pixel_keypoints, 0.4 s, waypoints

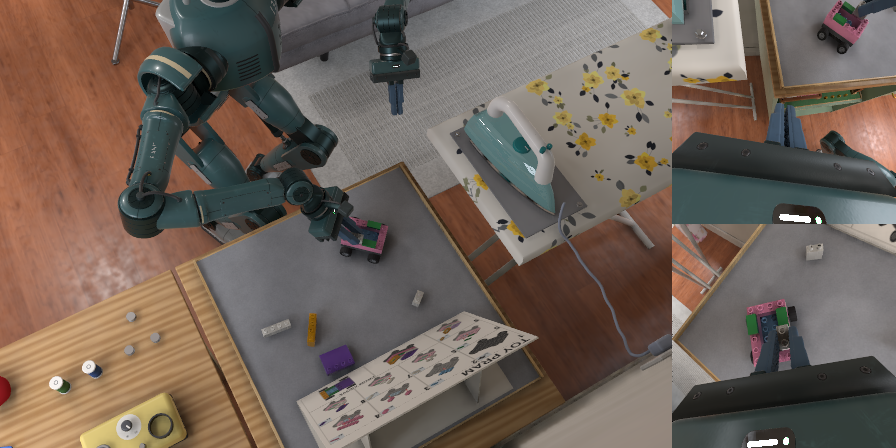R 42 26 1436, 59 49 64, -26 87 -43, 15. L 146 -275 1537, 10 91 40, -99 14 -7, 3. Base. Camera 1391, 1 -44 -90

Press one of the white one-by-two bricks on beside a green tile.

R485475499517510498516522503 L556252500554330500566327500 B500500500
